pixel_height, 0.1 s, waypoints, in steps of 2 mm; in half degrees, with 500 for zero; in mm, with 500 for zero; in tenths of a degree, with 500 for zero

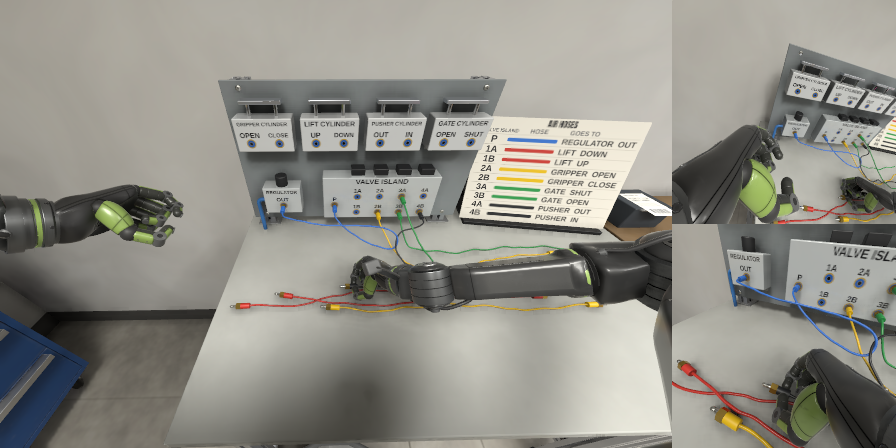R 41 494 342, -51 86 -1, -6 -2 100, 0, tips 19 36 105, 18 57 108, 6 43 65, -10 41 58, -21 41 53. L -256 254 299, 78 61 15, 18 1 -98, 15, tips 17 -25 106, 17 -68 108, 7 -43 74, -10 -40 66, -21 -39 60. Base. Camera 1342, 0 65 76, 100 0 0

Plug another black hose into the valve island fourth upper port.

R353279439499511501500t502523486i505479485m500501498r500500500l500500500 L180224544500499500501t500500500i500499500m500500499r500500500l500500500 B500501500
